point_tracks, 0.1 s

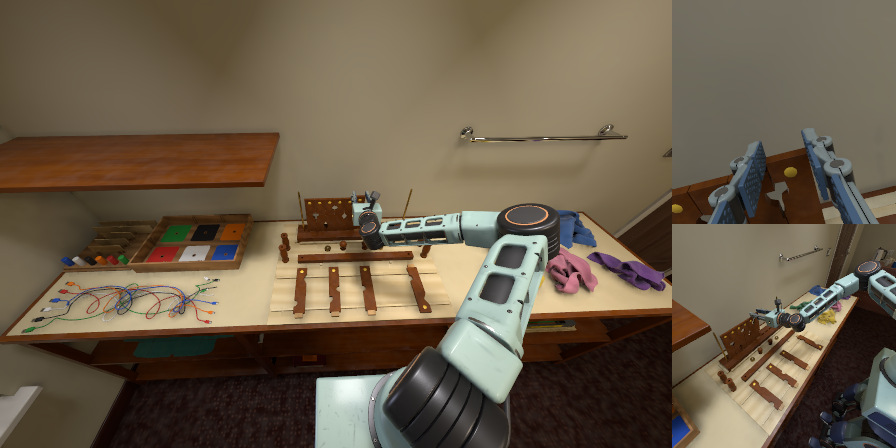R 101 -114 908, -4 -53 85, 100 -2 3, 40. Base. Camera 814, 0 -71 -70
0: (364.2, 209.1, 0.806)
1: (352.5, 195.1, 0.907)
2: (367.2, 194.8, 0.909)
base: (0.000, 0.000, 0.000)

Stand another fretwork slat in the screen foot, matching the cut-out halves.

0: (364.1, 209.7, 0.808)
1: (353.5, 195.7, 0.910)
2: (366.1, 195.5, 0.911)
